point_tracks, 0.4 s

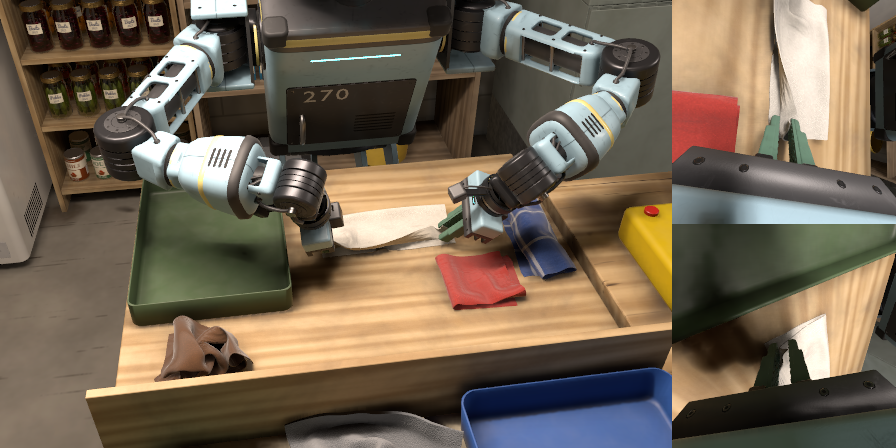R -18 31 1260, 18 41 90, -13 -89 43, 14. L 200 11 1279, -50 42 76, 3 -87 50, 14. Base. Camera 832, -1 -78 -62
0: (311.1, 211.7, 1.153)
1: (326.1, 249.0, 1.253)
2: (323.7, 231.7, 1.268)
10: (489.4, 199.6, 1.188)
11: (445.0, 221.2, 1.288)
12: (446.0, 237.5, 1.271)
base: (0.000, 0.000, 0.000)

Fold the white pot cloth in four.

0: (308.8, 207.3, 1.136)
1: (324.4, 246.5, 1.235)
2: (321.7, 227.0, 1.252)
10: (494.7, 194.9, 1.172)
11: (449.4, 216.2, 1.273)
12: (450.5, 234.7, 1.254)
